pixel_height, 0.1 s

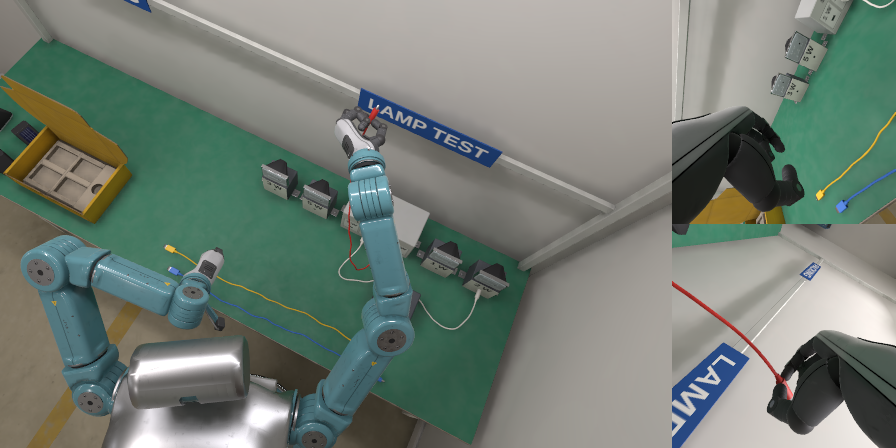R 120 730 510, 55 27 79, -82 0 57, 1, tips 18 35 107, 19 57 108, 6 45 64. L -258 1068 280, -40 90 18, -41 0 -91, 12, tips 17 -28 106, 18 -66 108, 6 -44 74. Base. Camera 1289, 6 93 35, 100 -6 0

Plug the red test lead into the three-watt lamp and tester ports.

R366118545497500502499t500504499i500496498m500500500 L203268221500500500501t500500500i499501499m500500500 B500500500
